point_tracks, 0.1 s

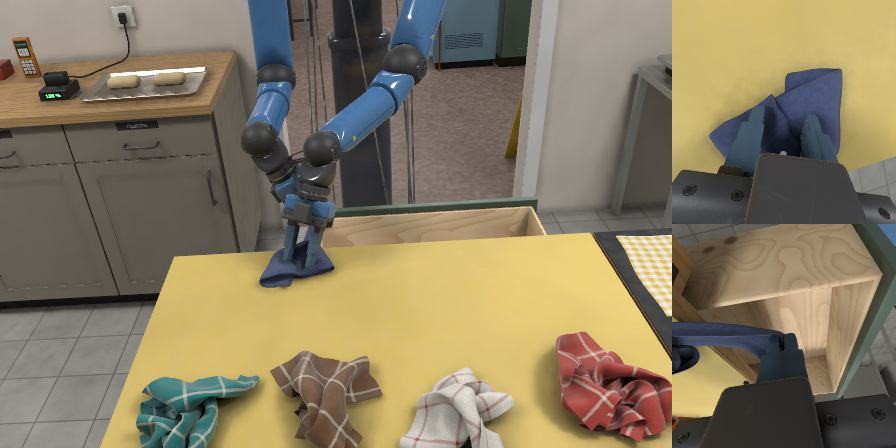R -46 -15 1367, 53 74 43, 2 -51 86, 3. L -74 68 1227, -21 97 13, -93 -24 29, 39. Base. Camera 1547, -7 -84 -54
0: (285.2, 175.6, 1.316)
1: (314.6, 219.0, 1.357)
2: (315.1, 213.8, 1.377)
10: (310.6, 199.2, 1.212)
11: (285.5, 253.0, 1.236)
12: (311.7, 260.4, 1.219)
base: (0.000, 0.000, 0.000)

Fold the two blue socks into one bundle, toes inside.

0: (286.9, 173.9, 1.327)
1: (316.5, 215.6, 1.373)
2: (316.8, 211.0, 1.390)
10: (310.9, 197.1, 1.217)
11: (285.8, 250.7, 1.241)
12: (312.1, 258.1, 1.224)
